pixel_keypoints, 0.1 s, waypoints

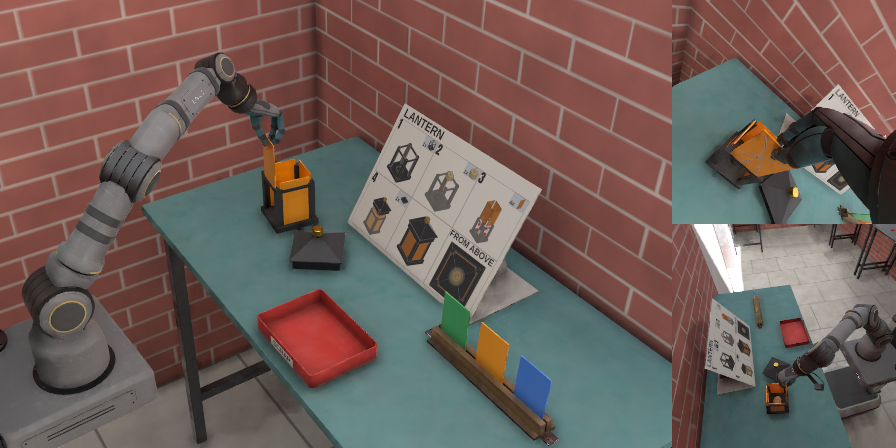R -148 -180 1815, 0 82 57, 91 -24 34, 0, tips 13 35 104, 17 46 105, 4 46 106. Base. Camera 1101, 0 -82 -57

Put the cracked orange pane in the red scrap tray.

R427281491426359491434356491t501513495i500492497m500496498 B500501500
